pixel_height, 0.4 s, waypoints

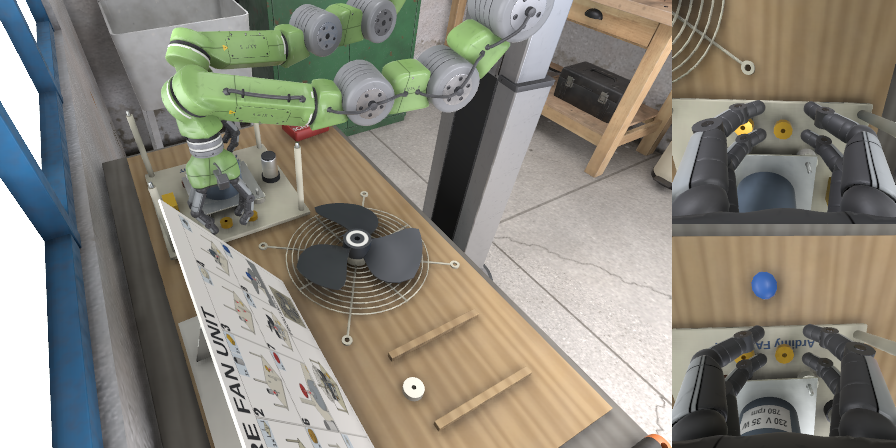R -291 572 867, -3 98 18, 88 -6 46, 41, tips 18 -28 147, 18 29 147, -18 30 147, -18 -29 147. L -217 574 611, 8 99 -14, -89 0 -46, 42, tips 18 29 147, 18 -29 146, -18 -29 147, -18 29 146. Base. Camera 630, 0 69 72, 100 -1 0

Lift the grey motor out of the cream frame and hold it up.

R213138079500500500501t500500500i500500500m500500499r500500500 L224210077500500500501t500500500i500500500m500500500r500500500 B500500500
